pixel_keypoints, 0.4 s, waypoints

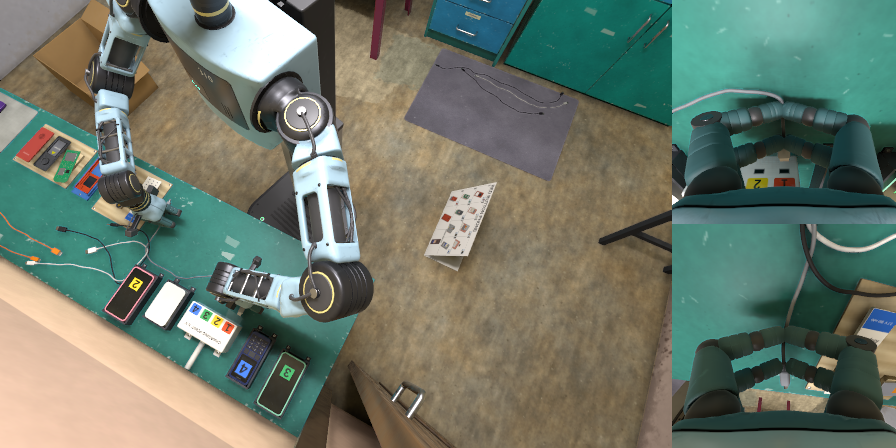R -498 -14 1011, 0 32 95, -97 -24 9, 0, tips 19 -5 109, 19 6 110, -19 9 108, -19 -9 108. L -233 200 951, 1 35 94, 89 43 -17, 0, tips 19 4 110, 19 -7 110, -19 -6 107, -19 6 107. Base. Camera 1774, -1 -32 -95

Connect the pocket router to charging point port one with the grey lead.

R312471495337499493327498492t500505496i500492494m500496497r500504497 L403596500419611499411604501t500492494i500512491m500506495r500494495 B500500500
